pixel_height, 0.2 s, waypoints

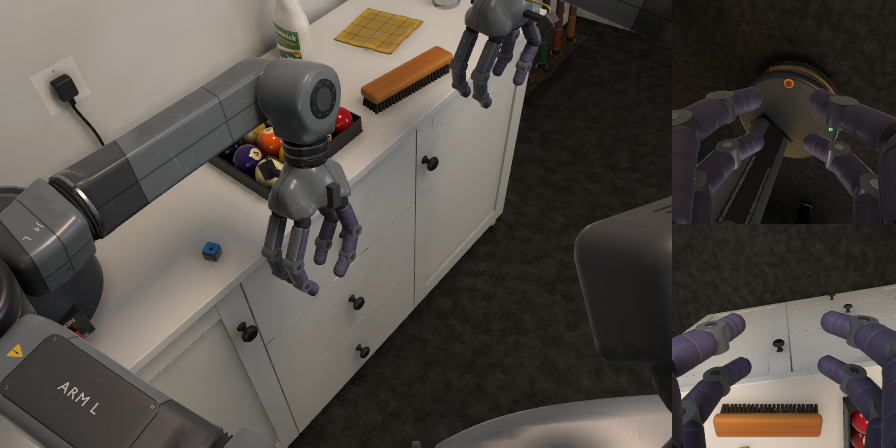R 209 580 802, 0 100 -1, -77 -1 -64, 64, tips 22 -42 176, 22 41 176, -22 41 176, -22 -41 176. L -95 660 490, -5 95 -31, 66 26 70, 40, tips 22 31 176, 22 -28 176, -22 -28 176, -22 28 176. Camera 952, -7 75 66, 100 10 0

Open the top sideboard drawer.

R480072373502486500501t500500500i500500500m500500500r500500500 L319271285495483504490t500494500i500505500m500505500r500495500
